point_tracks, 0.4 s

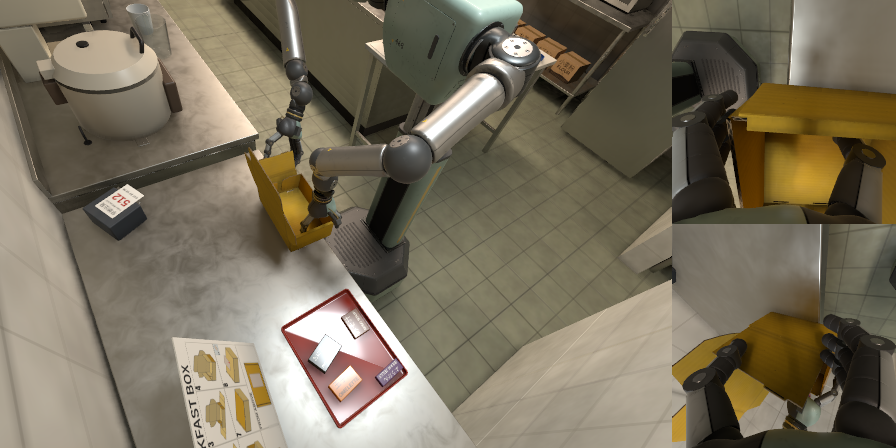R -201 -232 1199, -36 89 27, 69 6 72, 89, tips 0 -54 145, 23 52 147, 0 52 146, -23 52 146. L -58 9 1166, -11 61 78, -84 36 -40, 105, tips 0 63 145, 23 -59 147, 0 -60 147, -23 -60 147. Base. Camera 1780, 15 -57 -81
0: (289.6, 125.4, 1.167)
1: (265.9, 154.8, 1.160)
2: (290.7, 161.0, 1.238)
3: (0.000, -0.054, 0.145)
4: (0.023, 0.052, 0.147)
5: (0.000, 0.052, 0.146)
6: (-0.023, 0.052, 0.146)
10: (321.0, 202.8, 1.072)
11: (302.5, 232.3, 1.141)
12: (333.4, 219.1, 1.191)
13: (0.000, 0.063, 0.145)
14: (0.023, -0.059, 0.147)
15: (0.000, -0.060, 0.147)
16: (-0.023, -0.060, 0.147)
base: (0.000, 0.000, 0.000)

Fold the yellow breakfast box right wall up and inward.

0: (299.1, 127.5, 1.176)
1: (277.8, 158.1, 1.163)
2: (299.6, 162.5, 1.249)
4: (0.023, 0.053, 0.147)
5: (0.000, 0.053, 0.146)
6: (-0.023, 0.054, 0.147)
10: (319.7, 206.4, 1.080)
11: (305.8, 234.5, 1.159)
12: (332.9, 221.6, 1.196)
13: (0.000, 0.053, 0.147)
14: (0.023, -0.060, 0.147)
15: (0.000, -0.059, 0.147)
